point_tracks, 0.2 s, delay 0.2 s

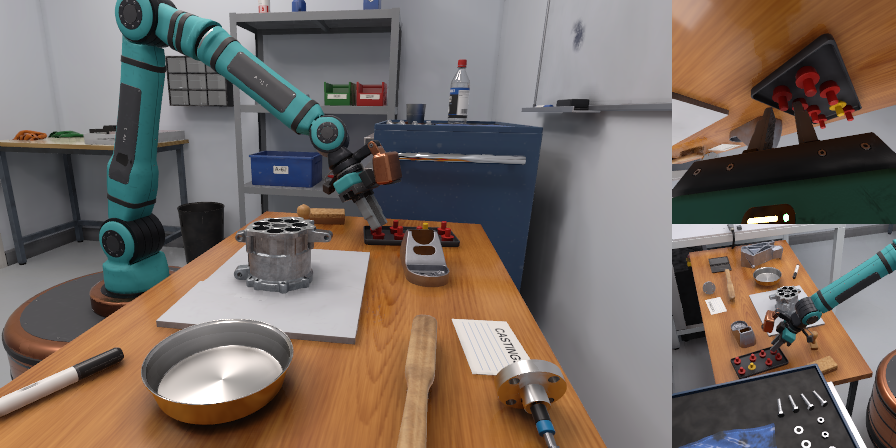R 94 -4 923, 48 87 -7, 52 -22 83, 27. Camera 287, 1 -96 -27
0: (350.9, 175.1, 0.932)
1: (372.2, 223.3, 0.904)
2: (381.2, 218.8, 0.943)

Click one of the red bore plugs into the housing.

0: (351.2, 177.6, 0.933)
1: (375.2, 224.5, 0.916)
2: (379.0, 222.5, 0.933)
